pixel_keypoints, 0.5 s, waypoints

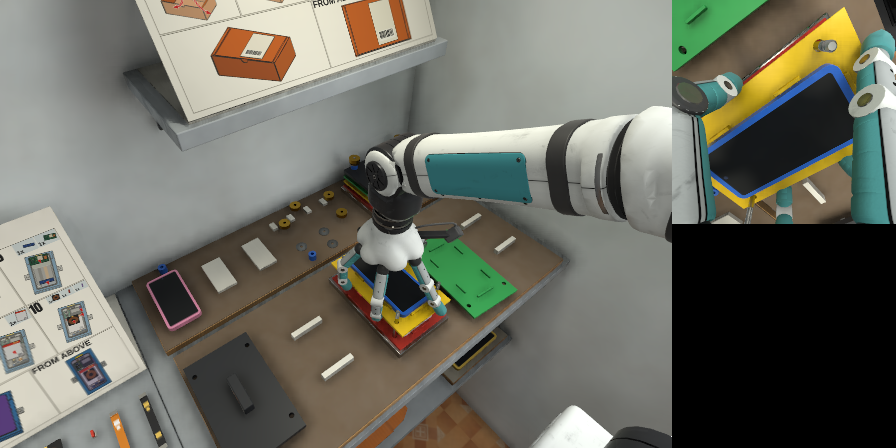R 86 102 699, 2 71 70, -80 44 -42, 118, tips 0 -69 147, 99 -32 141, 39 53 147, -38 53 147, -100 -32 139. Base. Camera 648, -1 -71 -70

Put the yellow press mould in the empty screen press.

R552533534571575525521626535t500501500i502500499m499499500r501499500l501500500 B500500500
